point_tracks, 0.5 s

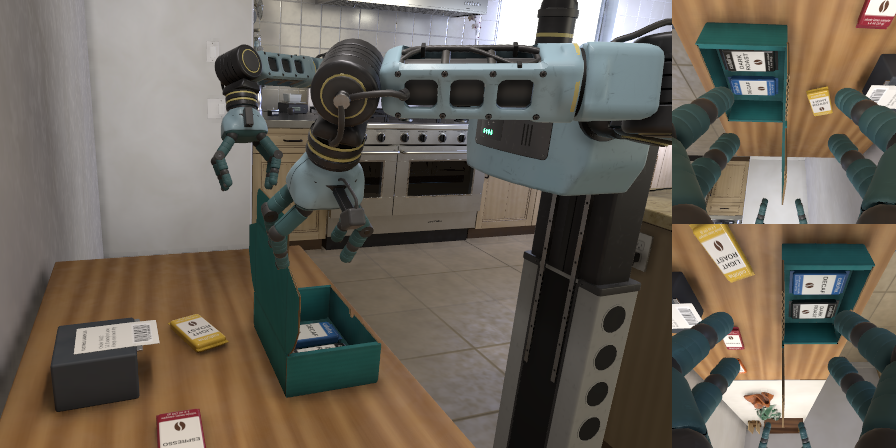R -161 -79 984, 11 99 -11, 93 -6 36, 66, tips 19 -41 131, 19 41 131, -19 41 131, -19 -41 131. L -30 27 658, -20 75 64, -93 6 -36, 66, tips 19 41 131, 19 -41 131, -19 -41 131, -19 41 131. Base. Camera 484, 5 -96 -29
0: (242.2, 117.2, 0.997)
1: (224.4, 180.7, 0.968)
2: (270.4, 179.3, 0.999)
3: (0.019, -0.041, 0.131)
4: (0.019, 0.041, 0.131)
5: (-0.019, 0.041, 0.131)
6: (-0.019, -0.041, 0.131)
10: (329.0, 165.5, 0.582)
11: (276.8, 247.4, 0.643)
12: (342.6, 242.1, 0.674)
13: (0.019, 0.041, 0.131)
14: (0.019, -0.041, 0.131)
15: (-0.019, -0.041, 0.131)
16: (-0.019, 0.041, 0.131)
base: (0.000, 0.000, 0.000)

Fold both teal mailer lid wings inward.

0: (244.2, 134.8, 0.993)
1: (226.4, 199.0, 0.964)
2: (272.2, 197.2, 0.995)
10: (323.8, 189.2, 0.603)
11: (273.5, 266.1, 0.664)
12: (337.0, 260.4, 0.695)
base: (0.000, 0.000, 0.001)
